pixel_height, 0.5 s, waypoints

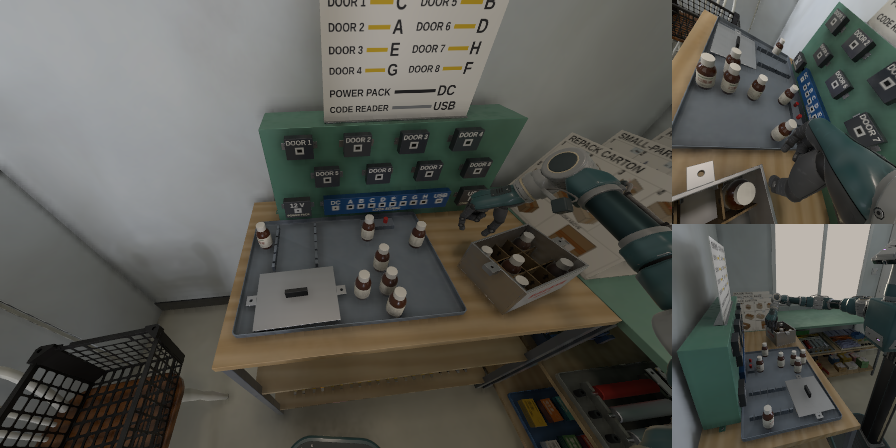R 375 432 434, 0 100 -1, -91 1 42, 24, tips 15 19 125, 15 74 125, 7 44 74, -10 40 66, -22 39 60. Base. Camera 579, 0 69 73, 100 0 0

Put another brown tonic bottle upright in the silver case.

R423215131500500500501t499500500i500501500m500500501r500500499l500500500 B500500500
